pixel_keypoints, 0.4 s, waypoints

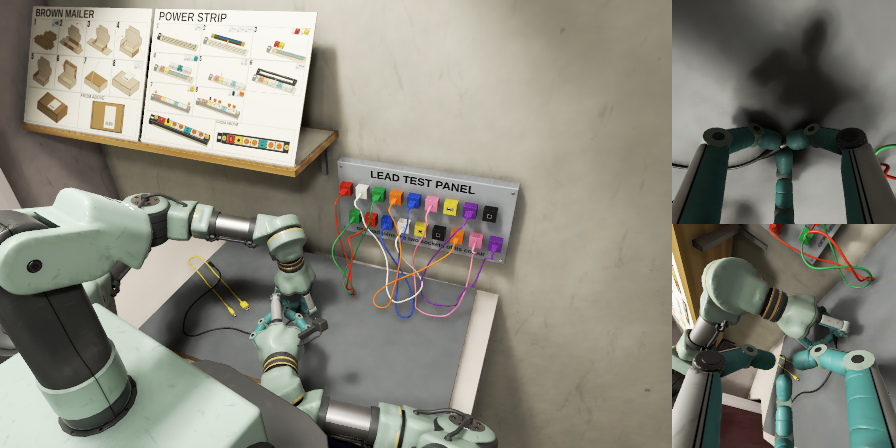R -115 172 924, -12 -48 87, 7 87 49, 22, tips 0 -19 133, 17 9 132, -16 10 133. L -83 202 1111, 11 76 64, 41 -62 67, 8, tips 0 12 131, 11 -6 131, -11 -6 131. Base. Camera 799, -6 -83 -56

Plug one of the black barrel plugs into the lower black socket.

R444688500441610499444638502t500500500i499500500m500500500 L456567493466614491463623496t500497499i495503497m505503497 B500500500
